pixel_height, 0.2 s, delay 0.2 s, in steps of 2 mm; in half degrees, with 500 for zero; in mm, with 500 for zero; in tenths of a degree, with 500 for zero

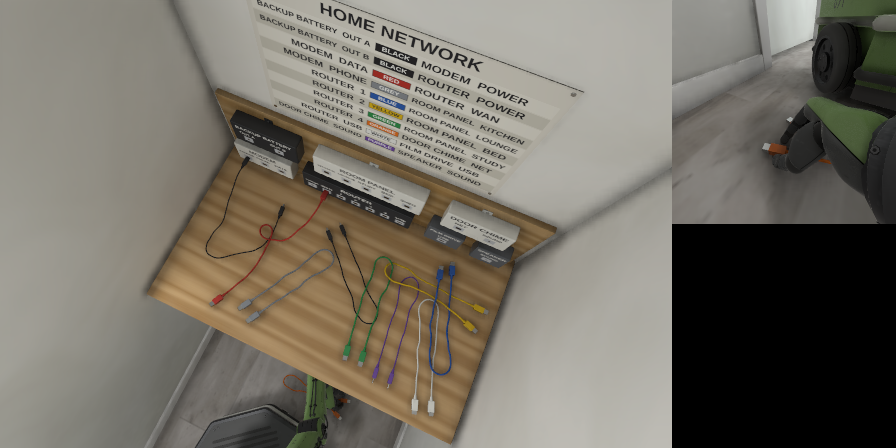R 13 2045 -114, 56 82 -11, -18 0 -98, 11, tips 16 28 124, 15 65 126, 6 44 74, -10 41 66. Base. Camera 2063, -1 95 31, 100 1 0

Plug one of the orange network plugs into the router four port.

R341399007501500500499t500500500i500500500m500500500r500499499 B500500500
